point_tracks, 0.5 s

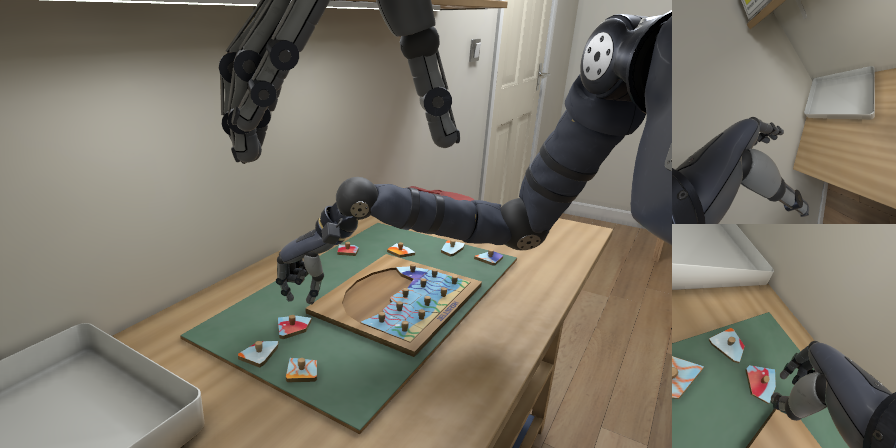R -67 134 938, 1 93 36, -97 -9 24, 12, tips 15 27 124, 15 66 125, 7 43 74, -10 40 66, -21 39 59. L 8 -55 301, 1 93 37, 99 -5 10, 96, tips 15 12 123, 21 -106 124, 4 -106 125, -13 -107 122, -28 -104 102. Base. Camera 543, -1 -93 -37
0: (296.7, 235.6, 0.894)
1: (307.1, 296.1, 0.934)
2: (290.7, 294.0, 0.942)
3: (0.015, 0.027, 0.124)
4: (0.015, 0.066, 0.125)
5: (0.007, 0.043, 0.074)
6: (-0.010, 0.040, 0.066)
7: (-0.021, 0.039, 0.059)
10: (348.3, -104.7, 0.256)
11: (442.3, 127.2, 0.307)
12: (250.0, 133.3, 0.295)
13: (0.015, 0.012, 0.123)
14: (0.021, -0.106, 0.124)
15: (0.004, -0.106, 0.125)
16: (-0.013, -0.107, 0.122)
17: (-0.028, -0.104, 0.102)
base: (0.000, 0.000, 0.000)

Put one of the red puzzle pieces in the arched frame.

0: (287.8, 247.8, 0.889)
1: (298.1, 308.4, 0.928)
2: (282.5, 304.9, 0.939)
3: (0.015, 0.028, 0.124)
4: (0.015, 0.067, 0.126)
10: (349.4, -105.2, 0.257)
11: (443.0, 126.5, 0.307)
12: (251.1, 132.5, 0.295)
